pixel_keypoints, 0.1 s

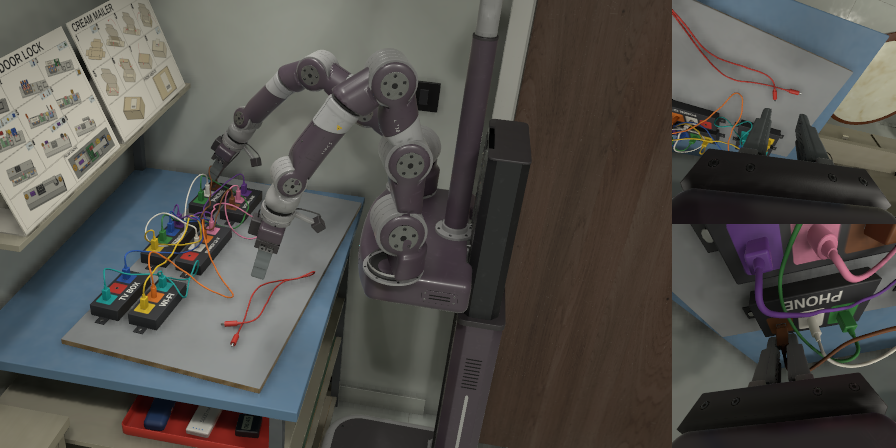R -356 -144 2148, -52 66 54, -28 47 -84, 15. L -157 89 1546, -29 81 51, -10 51 -86, 36. Base. Camera 1074, 6 -86 -51

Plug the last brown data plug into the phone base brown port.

R396384501379425499376430503 L439493500 B500500500
